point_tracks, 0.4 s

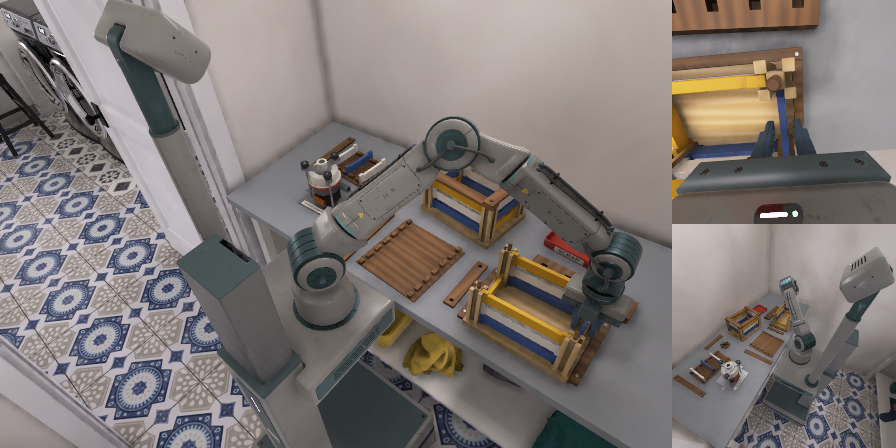R 528 219 951, 13 72 69, 73 40 -55, 26. Base. Camera 975, -13 -71 -69
0: (598.6, 291.2, 0.868)
1: (572.0, 320.1, 0.963)
2: (594.4, 331.3, 0.938)
base: (0.000, 0.000, 0.000)

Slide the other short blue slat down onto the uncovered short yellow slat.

0: (609.1, 254.6, 0.806)
1: (579.6, 289.3, 0.901)
2: (603.9, 300.4, 0.876)
